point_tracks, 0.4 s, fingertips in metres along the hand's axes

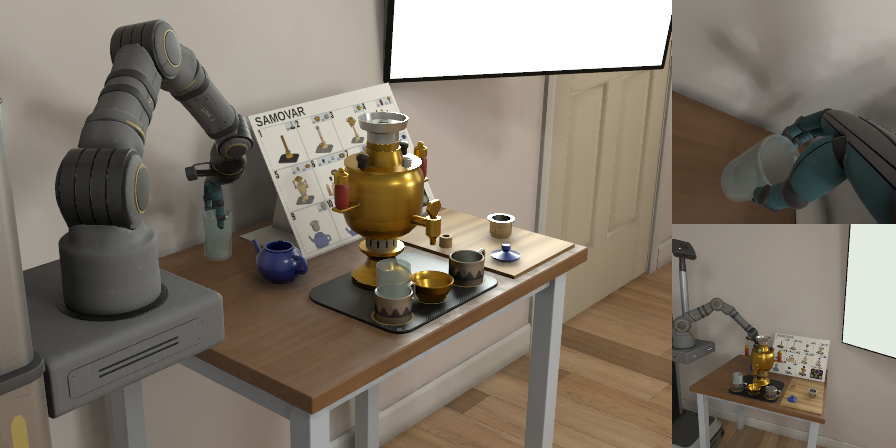R -230 -12 1887, 0 94 35, -33 -32 88, 51, tips 13 8 104, 20 71 105, 5 71 105. Base. Camera 730, -1 -94 -35
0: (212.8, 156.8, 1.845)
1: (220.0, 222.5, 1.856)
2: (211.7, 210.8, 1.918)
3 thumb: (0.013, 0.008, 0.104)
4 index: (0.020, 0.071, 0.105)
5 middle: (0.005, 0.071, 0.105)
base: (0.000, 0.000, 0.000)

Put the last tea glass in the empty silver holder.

0: (212.8, 156.6, 1.846)
1: (219.2, 221.1, 1.862)
2: (212.5, 211.8, 1.912)
3 thumb: (0.013, 0.020, 0.103)
4 index: (0.020, 0.065, 0.104)
5 middle: (0.005, 0.067, 0.104)
base: (-0.007, -0.036, 0.070)
